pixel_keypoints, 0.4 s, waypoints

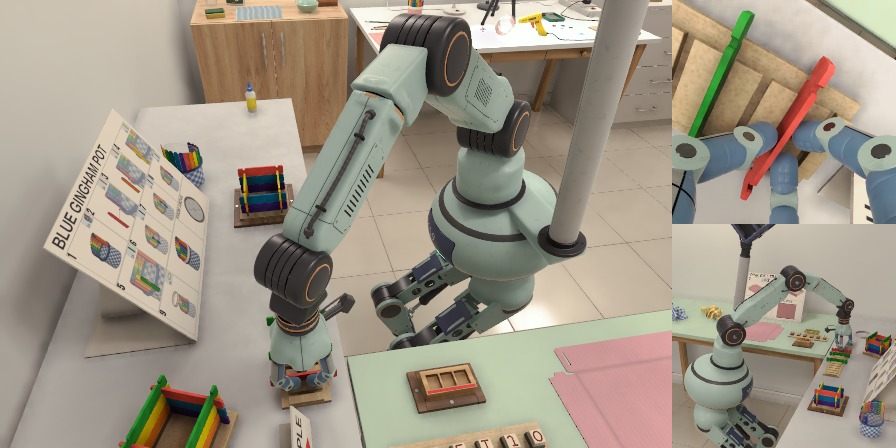R -54 244 693, -1 75 66, 16 65 -74, 12, tips 0 -14 147, 13 8 147, -12 7 147. Base. Camera 674, 1 -75 -66

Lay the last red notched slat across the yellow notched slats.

R462658500465713495467733504t500502499i495496500m502498500 B499500500
